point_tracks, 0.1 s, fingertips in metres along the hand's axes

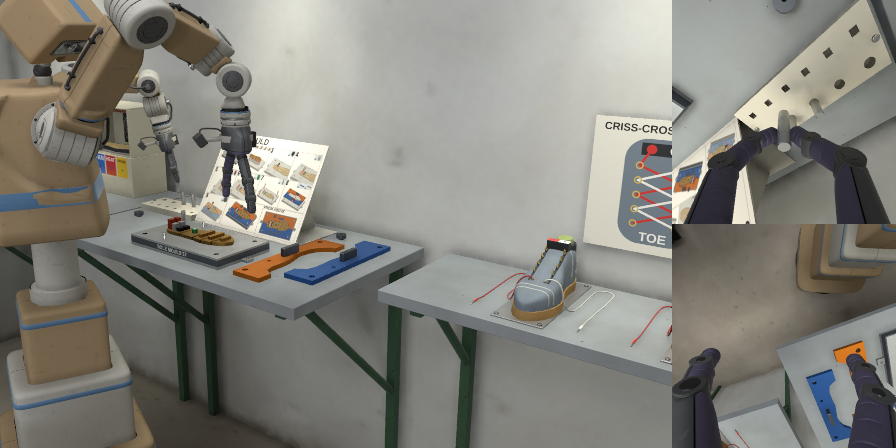R -198 -52 1403, -1 96 27, -47 -24 85, 126, tips 0 -74 146, 0 74 147. L -508 -149 2208, 20 92 32, -23 -28 93, 9, tips 0 13 146, 0 -12 147. Base. Camera 593, 0 -96 -28
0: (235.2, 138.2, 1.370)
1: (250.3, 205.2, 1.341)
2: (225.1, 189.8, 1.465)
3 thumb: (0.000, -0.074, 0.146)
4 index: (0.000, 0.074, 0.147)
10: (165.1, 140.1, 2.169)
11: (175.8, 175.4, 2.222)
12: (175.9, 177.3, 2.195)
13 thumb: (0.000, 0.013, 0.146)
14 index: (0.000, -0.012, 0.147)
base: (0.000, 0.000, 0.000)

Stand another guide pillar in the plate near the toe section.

0: (235.2, 137.9, 1.370)
1: (250.4, 204.9, 1.341)
2: (225.2, 189.5, 1.465)
10: (168.0, 140.6, 2.120)
11: (178.9, 177.2, 2.165)
12: (178.3, 178.6, 2.146)
13 thumb: (0.000, 0.007, 0.143)
14 index: (0.000, -0.001, 0.142)
